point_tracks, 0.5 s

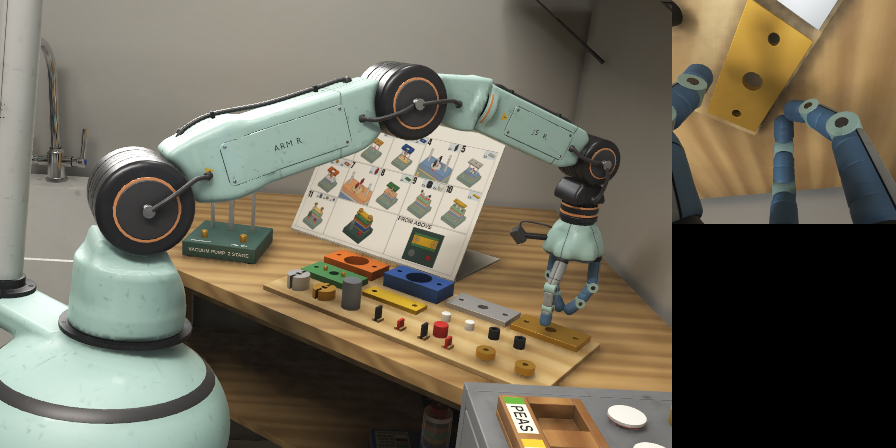R 379 135 1311, -6 95 30, 62 -20 76, 43, tips 0 -71 147, 7 4 147, -7 4 147. Base. Camera 558, 7 -95 -31
0: (573.7, 236.1, 1.275)
1: (555.0, 309.6, 1.287)
2: (569.9, 299.1, 1.335)
3: (0.000, -0.071, 0.147)
4: (0.007, 0.004, 0.147)
5: (-0.007, 0.004, 0.147)
base: (0.000, 0.000, 0.000)

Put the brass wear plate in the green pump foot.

0: (570.5, 246.5, 1.278)
1: (552.3, 319.6, 1.292)
2: (567.2, 308.4, 1.339)
